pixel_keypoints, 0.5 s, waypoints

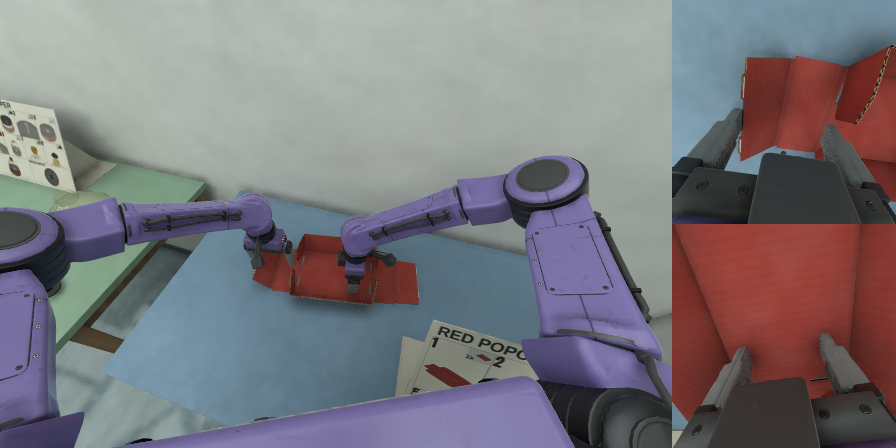R 52 153 733, 0 62 79, 8 -79 61, 80. L -181 102 719, 3 62 78, 99 7 -9, 94. Base. Head -8 52. Camera 686, 0 -62 -79

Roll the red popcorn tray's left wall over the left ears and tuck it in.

R521535466517595465519544475 L406515536427559516404556510 B500500499 E501500
